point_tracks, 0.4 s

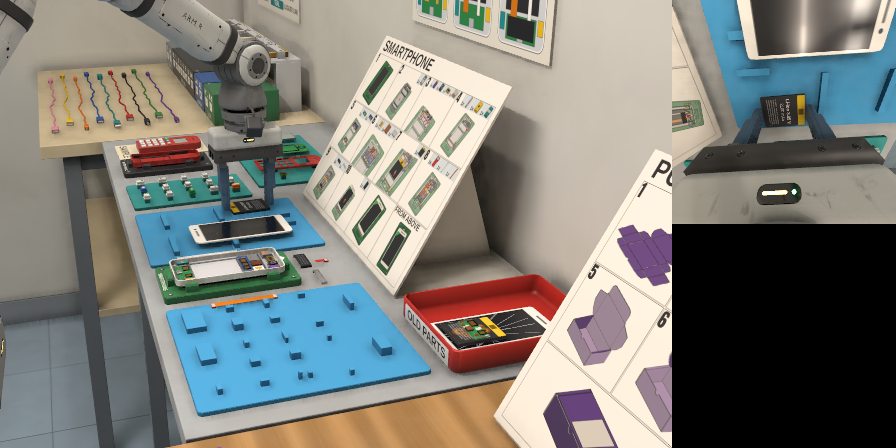R -144 -40 1392, 0 93 37, -93 13 -33, 61. Base. Camera 492, 0 -93 -37
0: (243.6, 126.9, 1.348)
1: (270.5, 195.2, 1.405)
2: (222.3, 201.3, 1.378)
base: (0.000, 0.000, 0.000)

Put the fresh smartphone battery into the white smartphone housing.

0: (242.8, 115.0, 1.338)
1: (268.5, 184.6, 1.394)
2: (222.7, 190.0, 1.370)
